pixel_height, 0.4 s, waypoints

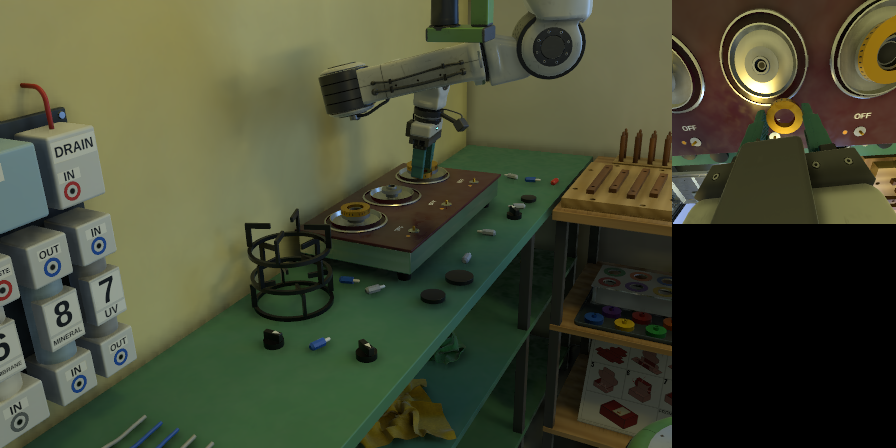R 179 501 1609, -12 99 6, 44 0 90, 49. Base. Camera 658, -2 37 93, 100 6 0

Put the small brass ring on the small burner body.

R392172148500511501488 B500500500
